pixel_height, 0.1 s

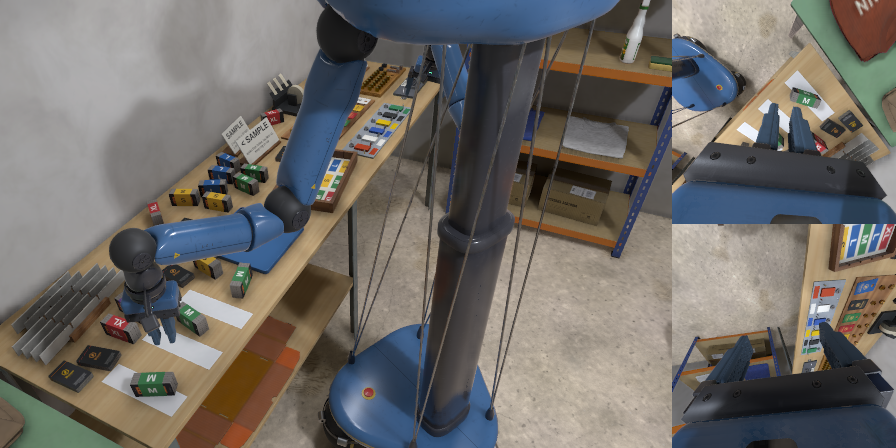R 256 735 1534, -10 95 30, -95 -18 26, 94. L -363 800 646, -1 100 0, -99 -1 -15, 18. Base. Camera 1040, -2 63 77, 100 3 0

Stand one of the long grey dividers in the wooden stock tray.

R422093306500500500500 L161336237500500499500 B502529464
